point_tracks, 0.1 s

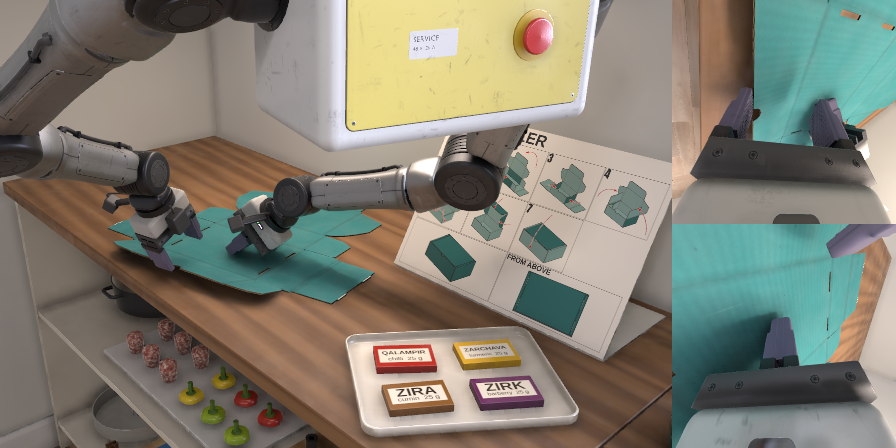R -187 42 1385, -71 53 47, -57 -82 5, 0. L -281 41 1307, 22 71 67, 51 -66 55, 71. Base. Camera 1402, 0 -92 -39
0: (278.8, 211.2, 1.329)
1: (238.9, 249.5, 1.384)
2: (232.9, 240.8, 1.385)
10: (151.2, 196.0, 1.227)
11: (192.6, 228.7, 1.332)
12: (160.6, 263.6, 1.282)
base: (0.000, 0.000, 0.000)

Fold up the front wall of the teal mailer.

0: (281.4, 218.3, 1.337)
1: (242.8, 257.7, 1.392)
2: (236.6, 249.1, 1.393)
10: (156.0, 188.9, 1.232)
11: (197.7, 220.3, 1.337)
12: (167.1, 255.4, 1.290)
